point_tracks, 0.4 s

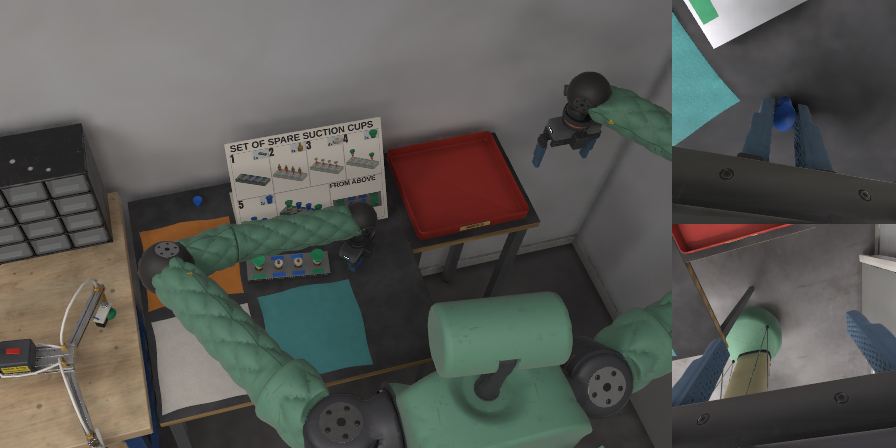R 521 -157 1747, -4 57 82, 96 -20 18, 110. L 52 106 2028, -3 56 82, 50 -70 50, 19. Base. Camera 2602, 4 -57 -82
0: (575.0, 120.4, 1.649)
1: (533.8, 160.6, 1.736)
2: (584.8, 150.6, 1.759)
10: (356.7, 237.8, 1.929)
11: (357.7, 257.0, 2.038)
12: (350.6, 267.5, 2.019)
base: (0.000, 0.000, 0.000)

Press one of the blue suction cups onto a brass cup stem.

0: (574.9, 120.3, 1.649)
1: (533.8, 160.6, 1.736)
2: (584.8, 150.5, 1.759)
10: (356.9, 237.1, 1.927)
11: (356.2, 258.9, 2.031)
12: (352.6, 264.3, 2.021)
